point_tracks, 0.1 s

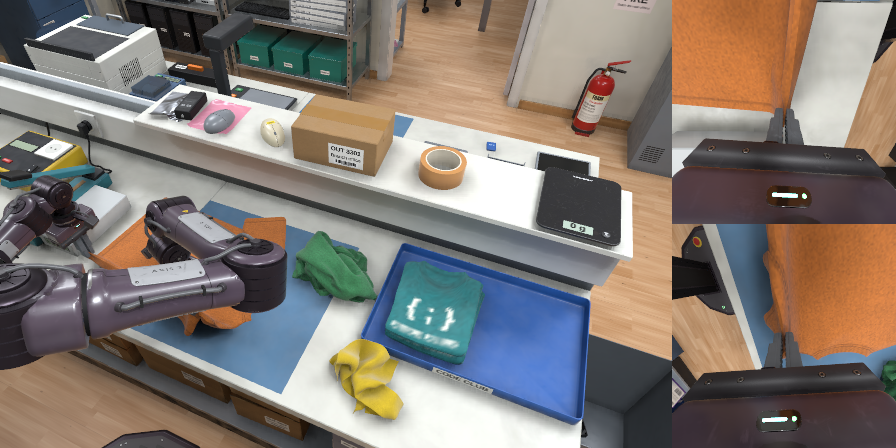R -329 193 1065, 1 70 72, 47 -64 62, 4. L -657 72 1220, 1 70 71, -47 63 -61, 4. Base. Camera 975, -1 -70 -72
0: (179.4, 274.5, 0.979)
1: (188.8, 310.7, 1.057)
2: (195.7, 302.8, 1.072)
10: (67.2, 218.1, 1.134)
11: (82.7, 253.2, 1.213)
12: (89.9, 247.2, 1.227)
base: (0.000, 0.000, 0.000)

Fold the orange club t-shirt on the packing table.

0: (186.3, 264.0, 0.988)
1: (195.0, 301.0, 1.066)
2: (202.2, 292.9, 1.082)
10: (70.9, 213.4, 1.139)
11: (86.7, 248.3, 1.219)
12: (92.7, 243.3, 1.231)
